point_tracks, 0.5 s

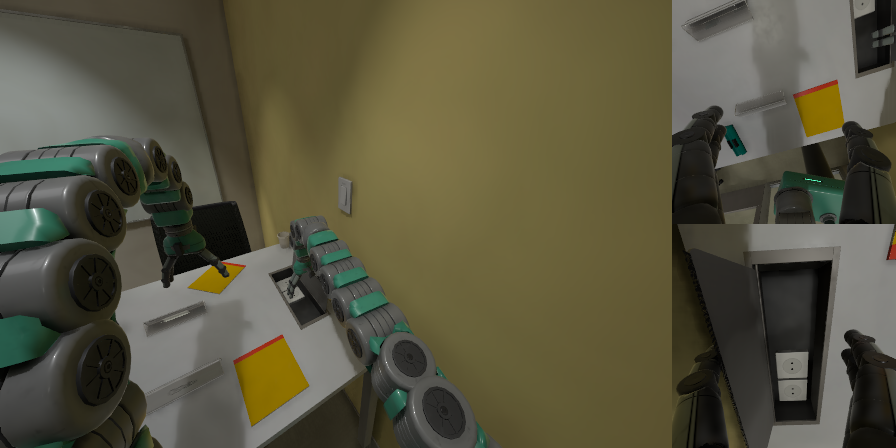R -128 268 960, 0 89 46, -83 25 -49, 126, tips 0 -76 145, 12 74 147, -12 74 147. L -397 150 640, 0 89 46, 98 -10 19, 126, tips 0 75 145, 12 -74 147, -12 -74 147. Camera 1521, 0 -89 -46
0: (303.4, 263.1, 0.904)
1: (320.0, 279.2, 0.995)
2: (289.2, 292.5, 0.924)
3: (0.000, -0.076, 0.145)
4: (0.012, 0.074, 0.147)
5: (-0.012, 0.074, 0.147)
10: (182.8, 239.8, 0.585)
11: (223.3, 272.1, 0.654)
12: (167.4, 279.3, 0.626)
13: (0.000, 0.075, 0.145)
14: (0.012, -0.074, 0.147)
15: (-0.012, -0.074, 0.147)

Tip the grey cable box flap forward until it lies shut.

0: (290.2, 268.0, 0.877)
1: (308.4, 284.1, 0.968)
2: (275.9, 298.2, 0.897)
3: (0.000, -0.075, 0.146)
10: (182.7, 239.8, 0.585)
11: (223.2, 272.1, 0.654)
12: (167.3, 279.3, 0.626)
